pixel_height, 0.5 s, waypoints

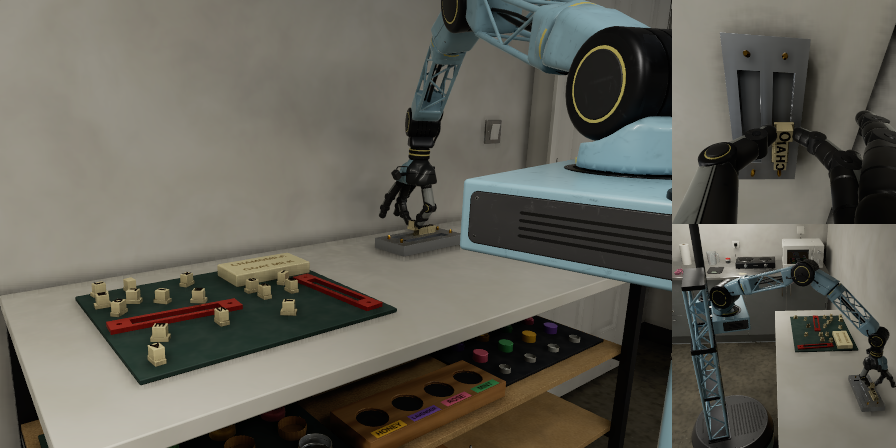R 232 318 1540, -3 100 4, -62 -5 78, 18, tips 0 -21 176, 30 101 173, 0 20 178, -30 100 174. Base. Camera 395, 0 21 98, 100 -2 0

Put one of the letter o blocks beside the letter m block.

R413221068500501500485t500505498i500500500m500493498r500500500 B500500500
